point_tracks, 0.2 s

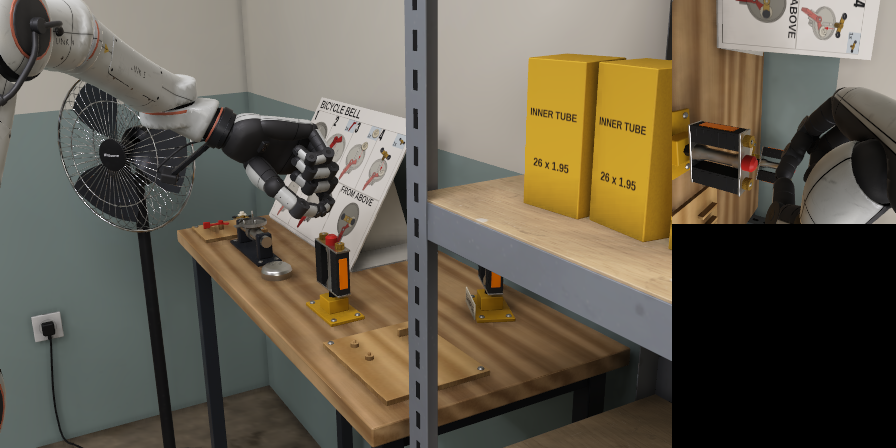R -17 -16 1172, 64 72 -26, 59 -24 77, 0, tips 24 55 154, 28 74 156, 9 62 97, -14 58 86, -31 57 78. Camera 506, -4 -95 -30
0: (276.0, 158.8, 1.204)
1: (320.1, 214.4, 1.164)
2: (327.9, 211.4, 1.180)
3: (0.024, 0.055, 0.154)
4: (0.028, 0.074, 0.156)
5: (0.009, 0.062, 0.097)
6: (-0.014, 0.058, 0.086)
7: (-0.031, 0.057, 0.078)

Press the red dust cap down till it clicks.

0: (262.0, 134.2, 1.195)
1: (304.3, 189.8, 1.152)
2: (315.4, 186.2, 1.174)
3: (0.023, 0.041, 0.156)
4: (0.026, 0.092, 0.157)
5: (0.009, 0.062, 0.102)
6: (-0.014, 0.056, 0.090)
7: (-0.030, 0.055, 0.082)
